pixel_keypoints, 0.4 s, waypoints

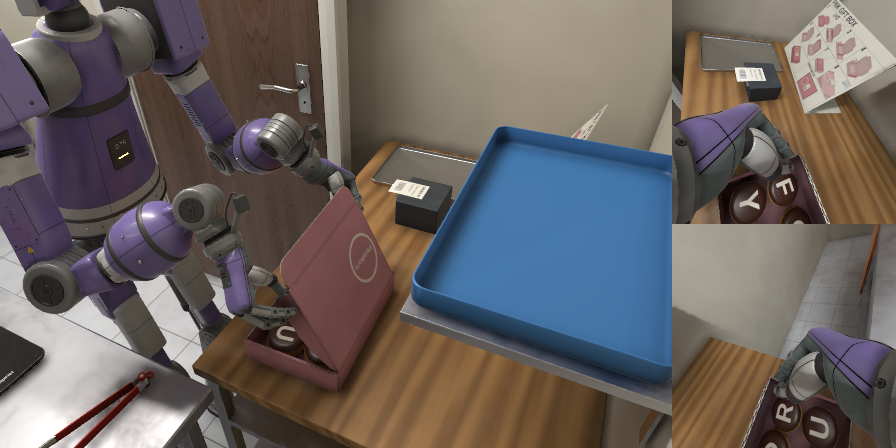R -78 140 851, 79 42 45, -21 88 -43, 2, tips 15 35 124, 21 51 125, 4 54 125, -12 53 122. L 42 -17 1047, 43 90 -12, -56 15 -82, 2, tips 15 -35 124, 21 -49 125, 3 -54 126, -12 -56 121. Base. Camera 818, -4 -79 -62

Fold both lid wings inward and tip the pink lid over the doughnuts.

R372613568440631544439644546t501513496i499493497m500497499r500498499 L477438552502504536507502530t504487496i500503499m501506497r500500500 B500500500
